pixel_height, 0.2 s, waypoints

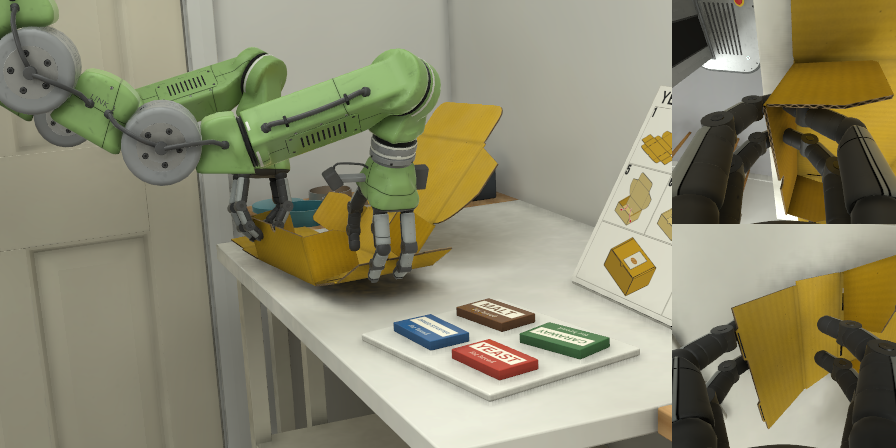R 29 395 1476, -17 94 28, -29 -32 90, 61, tips 18 -39 146, 18 38 147, -18 38 146, -18 -37 146. L -148 413 1732, -4 96 -29, 94 14 31, 0, tips 18 4 144, 18 -8 146, -18 -7 147, -18 6 145. Base. Camera 467, -2 23 97, 100 7 0

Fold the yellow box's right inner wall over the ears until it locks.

R367218116497500499498t500501500i500500500m500500500r500500500 L261236047506500503501t500479488i500535477m500536476r500469479 B500500500
